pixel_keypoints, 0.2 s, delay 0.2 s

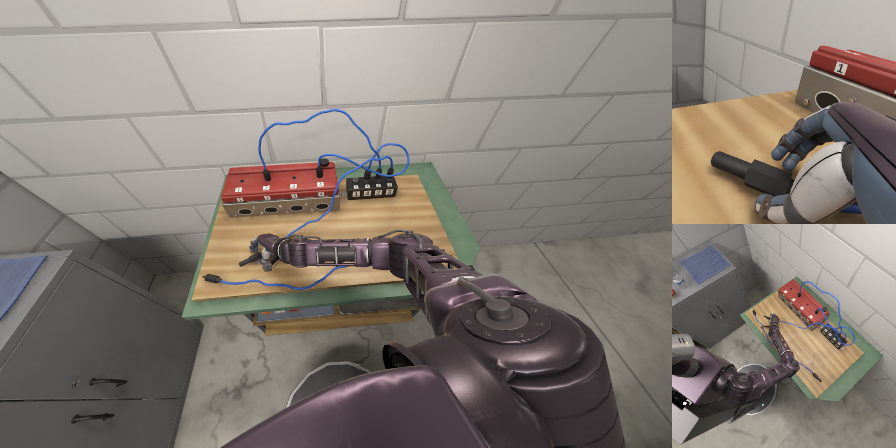R -244 97 694, -56 57 60, -51 -81 30, 30, tips 13 18 104, 20 61 105, 5 60 105, -9 34 56, -18 33 50. Base. Head -25 52. Camera 644, 0 -61 -79

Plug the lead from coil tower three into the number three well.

R436515505423553508419539501t499508500i500491500m500492500r500500500l501500499 B500500500
